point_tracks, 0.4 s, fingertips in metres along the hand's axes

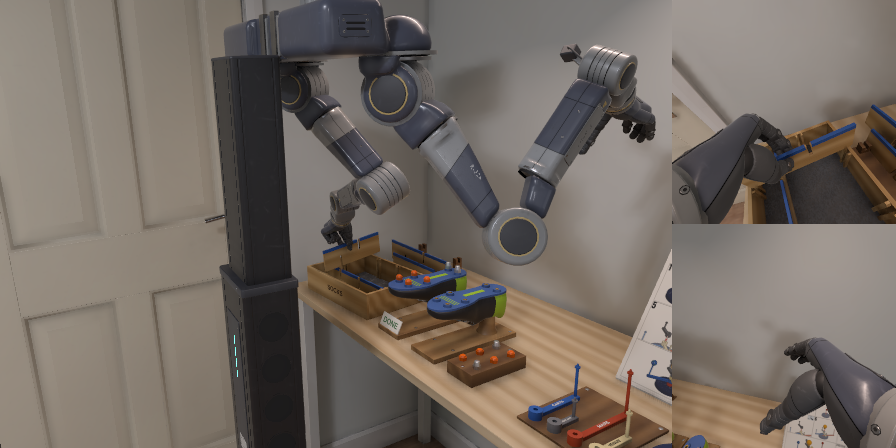R 525 -164 1108, 0 63 78, 89 -35 28, 96, tips 15 -12 123, 21 106 124, 4 106 125, -13 107 122, -28 104 102. L 35 65 1746, 32 80 50, 58 25 -77, 0, tips 15 -38 124, 23 -54 126, 7 -54 125, -10 -42 56, -22 -42 51. Base. Camera 664, -4 -96 -26
0: (631.0, 87.9, 1.015)
1: (583.2, 147.7, 1.092)
2: (628.9, 129.2, 1.124)
3 thumb: (0.015, -0.012, 0.123)
4 index: (0.021, 0.106, 0.124)
5 middle: (0.004, 0.106, 0.125)
6 ring: (-0.013, 0.107, 0.122)
7 little: (-0.028, 0.104, 0.102)
10: (333.7, 212.5, 1.686)
11: (348.5, 245.4, 1.738)
12: (344.5, 243.5, 1.754)
13 thumb: (0.015, -0.038, 0.124)
14 index: (0.023, -0.054, 0.126)
15 middle: (0.007, -0.054, 0.125)
16 ring: (-0.010, -0.042, 0.056)
17 little: (-0.022, -0.042, 0.051)
base: (0.000, 0.000, 0.000)

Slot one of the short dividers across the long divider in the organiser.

0: (630.9, 87.9, 1.015)
1: (583.2, 147.7, 1.092)
2: (628.9, 129.1, 1.124)
10: (333.5, 217.3, 1.690)
11: (348.2, 250.0, 1.742)
12: (344.3, 248.1, 1.758)
13 thumb: (0.017, -0.050, 0.120)
14 index: (0.022, -0.047, 0.123)
15 middle: (0.006, -0.048, 0.123)
16 ring: (-0.011, -0.043, 0.056)
